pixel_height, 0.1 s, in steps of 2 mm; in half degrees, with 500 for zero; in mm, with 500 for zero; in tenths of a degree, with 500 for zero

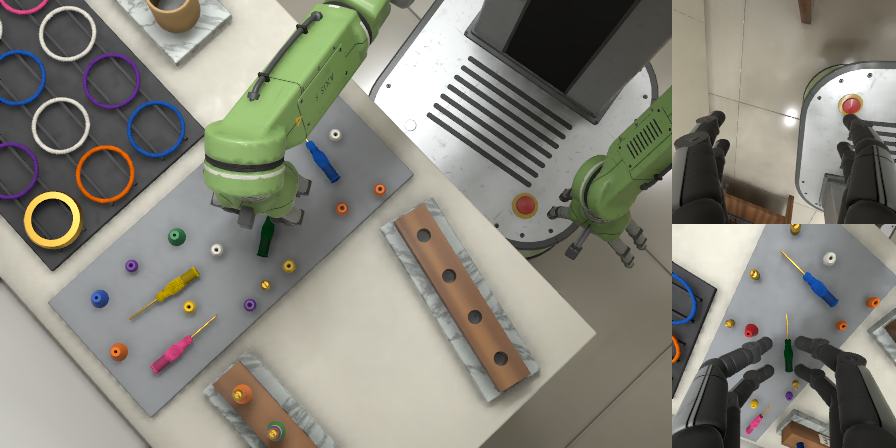R -94 1284 218, 0 100 0, 97 0 -23, 24, tips 18 -20 146, 18 20 146, -18 20 146, -18 -20 146. L 427 1753 246, 18 98 -10, -79 20 57, 126, tips 18 74 147, 18 -74 147, -18 -74 147, -18 74 147. Base. Camera 2146, 0 99 14, 100 0 0

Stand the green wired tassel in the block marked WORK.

R264200430500499500501t500500500i500500500m500500500r500500499 L595228196 B500500500
